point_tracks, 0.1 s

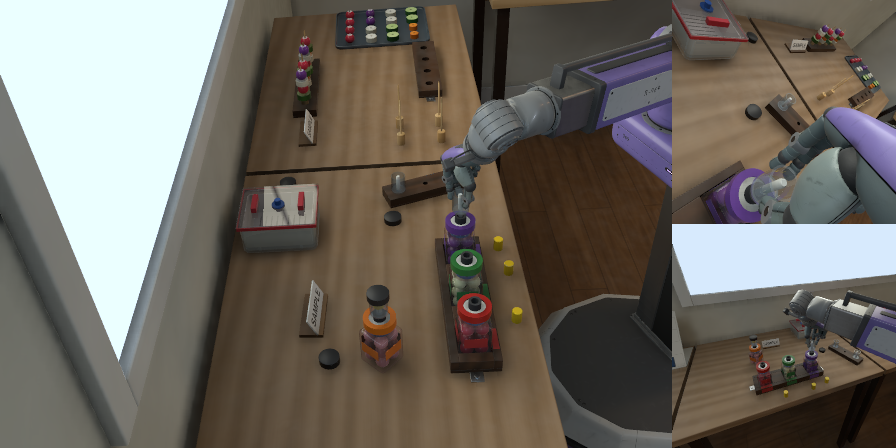R 233 -53 1439, 14 79 59, -40 -50 77, 25, tips 16 24 122, 24 63 123, 6 63 123, -8 29 64, -17 31 56. Base. Camera 1071, -9 -77 -64
0: (455.3, 140.5, 1.368)
1: (464.3, 200.5, 1.422)
2: (452.0, 189.3, 1.456)
3: (0.016, 0.024, 0.122)
4: (0.024, 0.063, 0.123)
5: (0.006, 0.063, 0.123)
6: (-0.008, 0.029, 0.064)
7: (-0.017, 0.031, 0.056)
base: (0.000, 0.000, 0.000)

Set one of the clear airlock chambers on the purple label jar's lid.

0: (455.2, 143.3, 1.371)
1: (462.1, 201.1, 1.431)
2: (453.9, 193.5, 1.454)
3: (0.016, 0.035, 0.119)
4: (0.023, 0.057, 0.121)
5: (0.006, 0.058, 0.121)
6: (-0.008, 0.029, 0.063)
7: (-0.016, 0.031, 0.057)
